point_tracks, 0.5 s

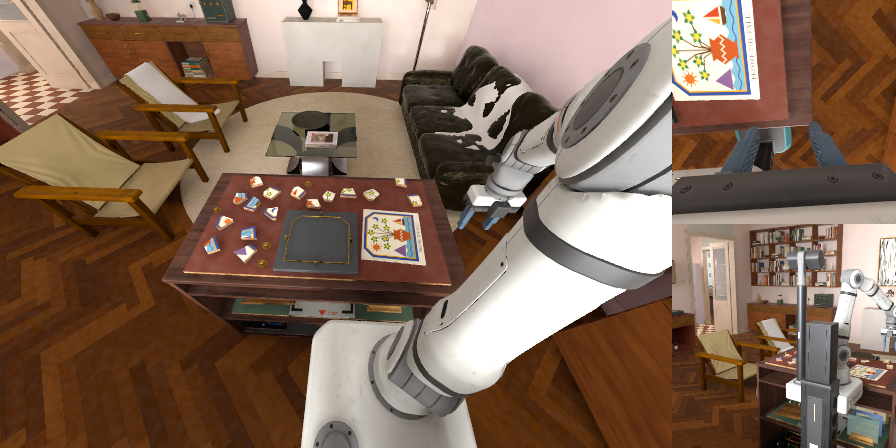R 376 0 609, 0 63 78, 100 3 -3, 57. Base. Head 3 52. Camera 1530, 0 -62 -78
0: (497.9, 190.4, 0.516)
1: (458.7, 222.7, 0.611)
2: (487.6, 223.6, 0.608)
base: (0.000, 0.000, 0.000)
head: (0.052, 0.900)

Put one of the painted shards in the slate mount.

0: (460.6, 173.2, 0.628)
1: (432.3, 202.6, 0.723)
2: (456.5, 203.1, 0.721)
